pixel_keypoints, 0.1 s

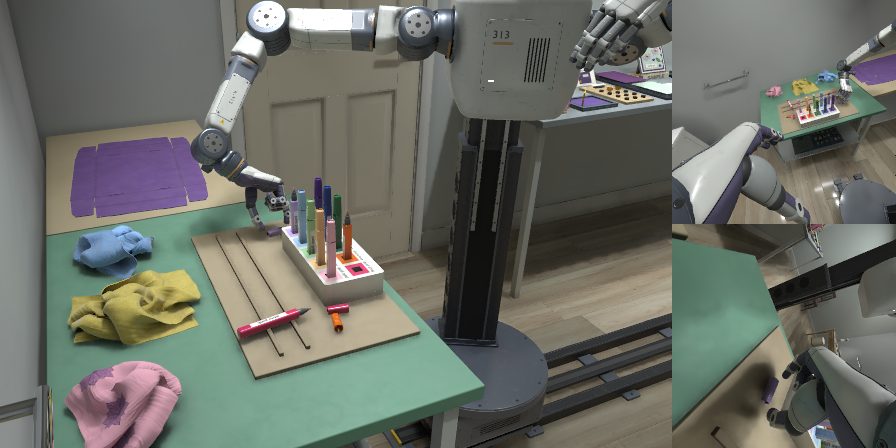R -143 -5 1379, 27 96 1, 84 -24 48, 30, tips 15 15 124, 15 79 125, 6 43 74, -10 40 66, -21 39 59. L 459 -298 1043, -13 69 71, 85 -29 45, 96, tips 15 12 123, 21 -106 124, 4 -106 125, -13 -107 122, -28 -104 102. Base. Camera 1456, 0 -89 -45

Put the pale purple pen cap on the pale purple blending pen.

R424417497429496501446490496t500506500i500492500m500500500r500500500l500500500 L795146500 B500500500
